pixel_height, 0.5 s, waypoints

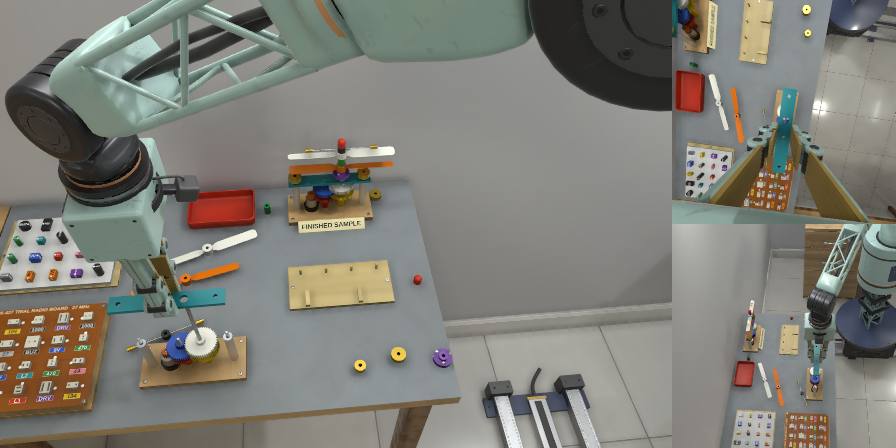R -238 655 405, 0 100 0, 10 0 -99, 24. Base. Camera 879, 0 78 63, 100 -1 0

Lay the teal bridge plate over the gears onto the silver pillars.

R173315164499500500476 B500500500
